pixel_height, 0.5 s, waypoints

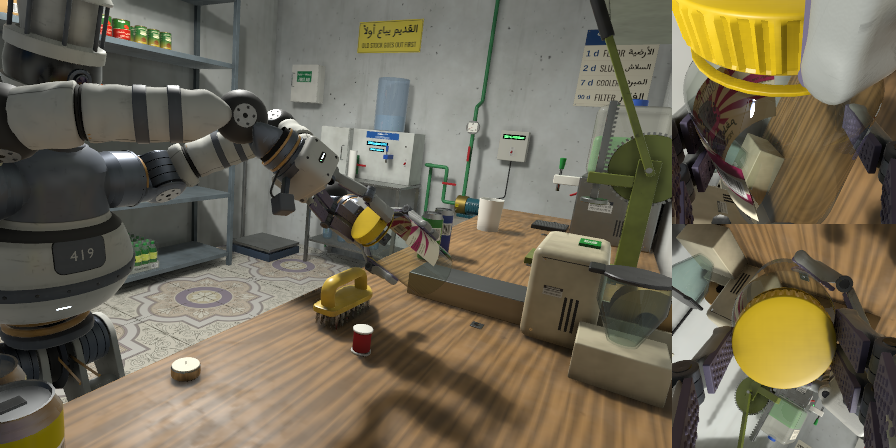R 55 132 645, 78 58 24, -57 49 66, 67. L 128 183 659, 55 20 -81, -55 82 -17, 83. Camera 342, 2 22 98, 100 -8 0

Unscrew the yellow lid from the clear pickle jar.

R365218210398425468490 L407252159500500500490
